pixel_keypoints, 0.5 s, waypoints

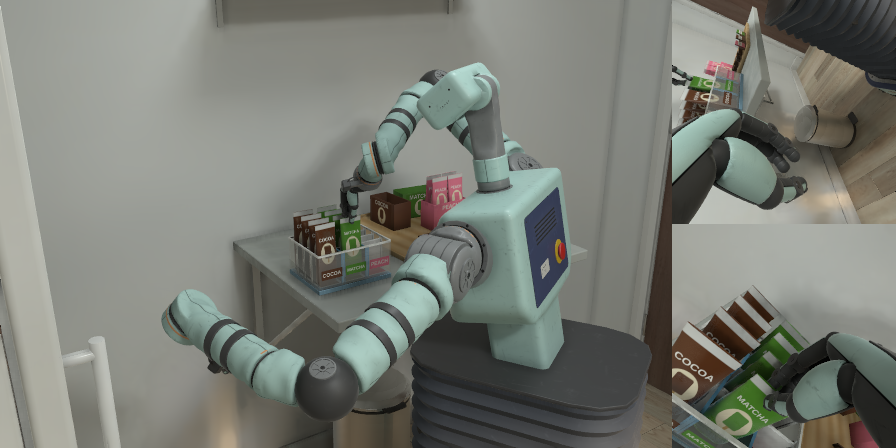R 34 -14 1644, -2 92 40, -43 -37 82, 0, tips 13 33 105, 20 45 106, 5 45 105. L -195 266 1311, -17 78 60, -70 33 -64, 13, tips 12 -27 104, 21 -53 105, 5 -52 105. Base. Camera 701, -2 -94 -33

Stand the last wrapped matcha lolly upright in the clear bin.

R515421501515495501511490501t501514494i498492496m500493496 L402643500388717498404703501t500500500i500500500m500500500 B500500500
